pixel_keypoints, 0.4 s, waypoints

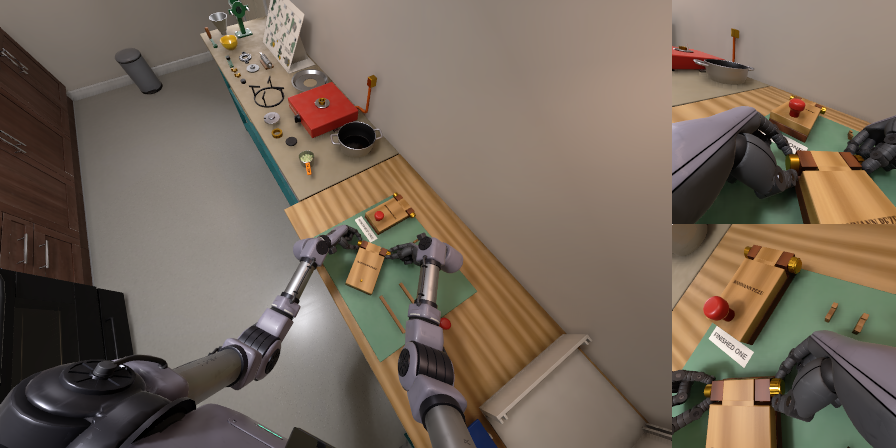R 206 115 854, -83 27 48, 42 -25 87, 8, tips 12 29 124, 22 61 124, 5 43 66, -12 41 58, -27 38 53. L 83 71 875, 75 42 52, -25 90 -36, 8, tips 15 -29 124, 22 -62 125, 5 -43 68, -11 -40 60, -27 -38 55. Base. Camera 1720, 0 -44 -90

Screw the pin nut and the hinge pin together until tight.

R584530517553546505553544494t505519494i499487496m500500497r500501498l500501498 L495513499519530504520523497t501483495i499514495m500500497r500499497l500499498 B500500500
